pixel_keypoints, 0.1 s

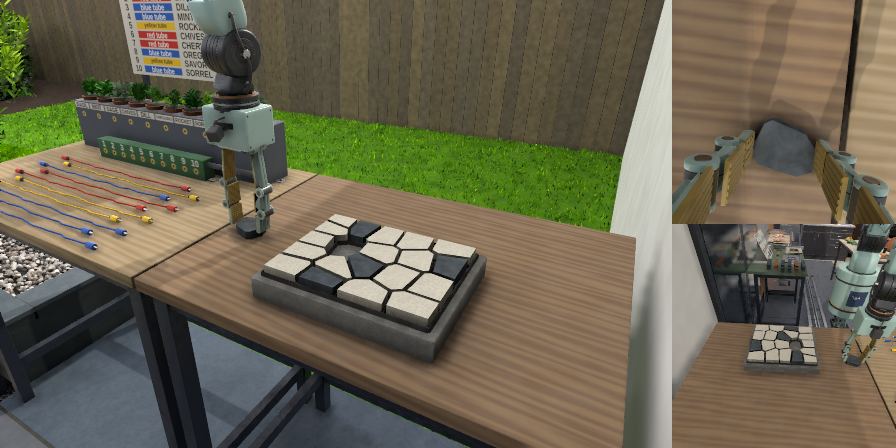R -191 -18 1016, 2 90 44, -82 -24 52, 68. Camera 472, -2 -90 -44

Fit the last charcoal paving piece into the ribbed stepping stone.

R407405495426489499399477493
